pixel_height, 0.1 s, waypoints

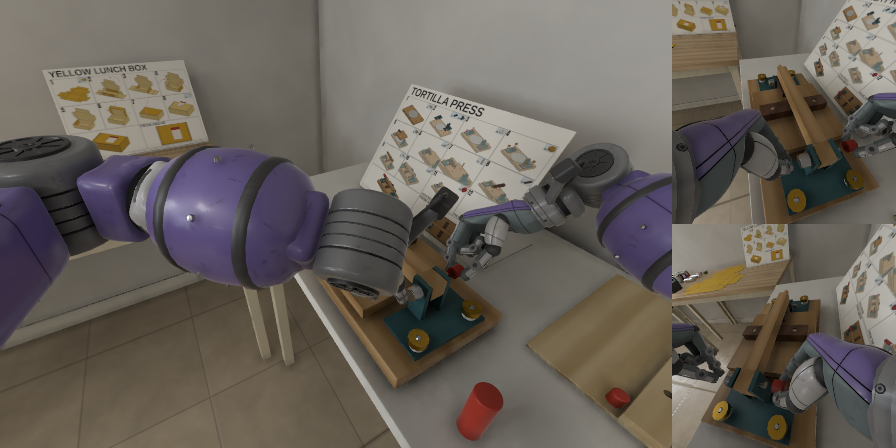R 198 347 354, -49 72 -50, -47 26 84, 6, tips 15 31 124, 15 60 125, 6 45 62, -10 43 56. L 88 338 291, 54 84 5, 48 -26 -84, 0, tips 15 -41 124, 17 -52 126, 7 -44 68, -10 -41 60. Base. Camera 443, 0 59 81, 100 0 0

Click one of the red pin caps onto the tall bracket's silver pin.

R457268095500500500494t503516495i503485495m500499501r500499500 L401294097500500500501t500496498i501505499m500500501r500500500 B500500500
